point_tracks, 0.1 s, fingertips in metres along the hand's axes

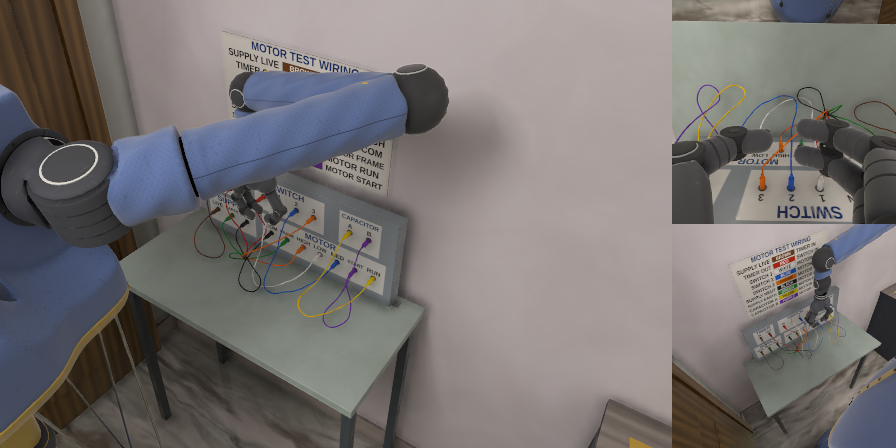R -196 -17 1451, 0 76 64, -82 -37 44, 23, tips 0 -23 159, 15 22 160, -15 22 160. Camera 1178, 3 -79 -61
0: (256.6, 179.6, 1.373)
1: (267.0, 219.7, 1.441)
2: (254.8, 213.7, 1.460)
3 thumb: (0.000, -0.023, 0.159)
4 index: (0.015, 0.022, 0.160)
5 middle: (-0.015, 0.022, 0.160)

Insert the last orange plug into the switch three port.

0: (237.7, 181.0, 1.355)
1: (247.7, 222.5, 1.420)
2: (235.3, 216.7, 1.438)
3 thumb: (0.000, -0.024, 0.159)
4 index: (0.015, 0.022, 0.161)
